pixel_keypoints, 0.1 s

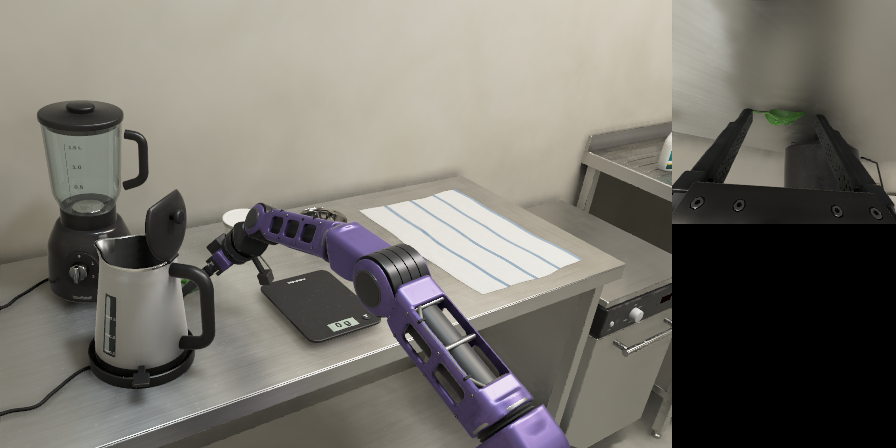R -291 120 1403, -66 49 56, -41 38 -83, 76. Camera 775, 9 -89 -45

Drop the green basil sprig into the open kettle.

R395549492375576493348611487
